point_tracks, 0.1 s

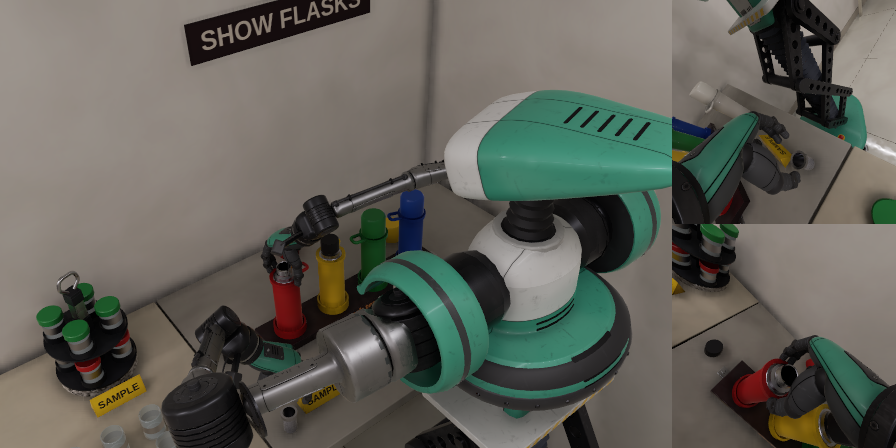R -111 108 1417, 3 80 60, -75 -37 54, 61, tips 15 10 125, 24 85 126, 6 86 125, -11 43 56, -22 41 51. L -94 335 1255, 4 81 59, -99 12 -11, 54, tips 15 -13 124, 24 -81 126, 6 -81 125, -10 -40 66, -22 -39 59. Base. Camera 1116, -3 -80 -60
0: (279.2, 228.6, 1.345)
1: (297.4, 280.3, 1.395)
2: (270.9, 264.8, 1.439)
3: (0.015, 0.010, 0.125)
4: (0.024, 0.085, 0.126)
5: (0.006, 0.086, 0.125)
6: (-0.011, 0.043, 0.056)
7: (-0.022, 0.041, 0.051)
10: (280.7, 353.9, 1.184)
11: (266.9, 399.5, 1.251)
12: (305.0, 393.7, 1.259)
13: (0.015, -0.013, 0.124)
14: (0.024, -0.081, 0.126)
15: (0.006, -0.081, 0.125)
16: (-0.010, -0.040, 0.066)
17: (-0.022, -0.039, 0.059)
base: (0.000, 0.000, 0.000)

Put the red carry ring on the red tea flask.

0: (279.7, 230.2, 1.347)
1: (295.2, 280.3, 1.401)
2: (273.6, 267.6, 1.437)
3: (0.016, 0.022, 0.124)
4: (0.023, 0.079, 0.126)
5: (0.006, 0.080, 0.124)
7: (-0.021, 0.041, 0.051)
10: (280.7, 353.9, 1.184)
11: (267.0, 399.5, 1.251)
12: (305.0, 393.7, 1.259)
16: (-0.011, -0.040, 0.066)
17: (-0.021, -0.039, 0.058)
